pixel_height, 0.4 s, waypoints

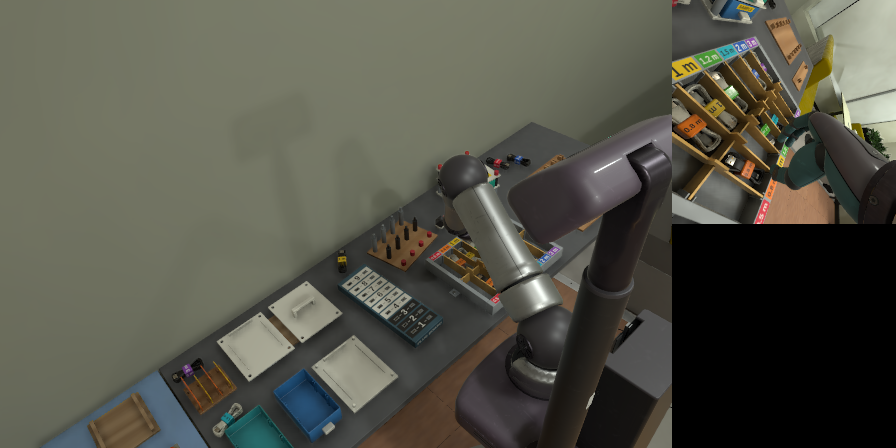R 332 1196 1120, 24 94 -25, 74 -1 67, 36, tips 15 22 124, 24 72 125, 6 73 125, -10 40 66, -22 39 60. Base. Camera 1298, -8 66 74, 99 12 0

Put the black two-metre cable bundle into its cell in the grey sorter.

R495258102500500500501t500499500i500500500m500500500r500500499l500500500 B519454500
